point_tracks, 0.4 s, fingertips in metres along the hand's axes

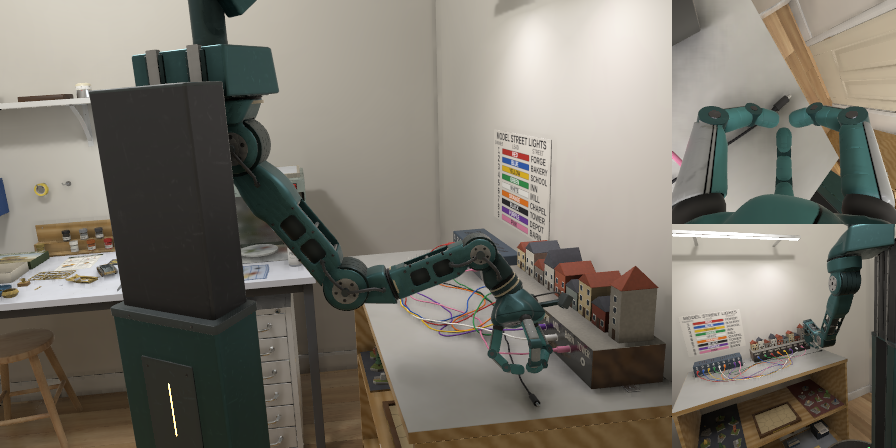R 355 274 1005, 8 92 -38, -86 -13 -49, 14, tips 0 -15 136, 13 8 137, -13 8 136. Base. Camera 572, -7 -97 -24
0: (514.9, 308.6, 1.051)
1: (534.8, 372.7, 1.013)
2: (522.0, 372.8, 0.997)
3 thumb: (0.000, -0.015, 0.136)
4 index: (0.013, 0.008, 0.137)
5 middle: (-0.013, 0.008, 0.136)
base: (0.000, 0.000, 0.000)

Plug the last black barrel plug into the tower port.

0: (517.4, 329.1, 1.047)
1: (537.7, 394.2, 1.010)
2: (524.8, 394.7, 0.993)
3 thumb: (0.000, -0.016, 0.137)
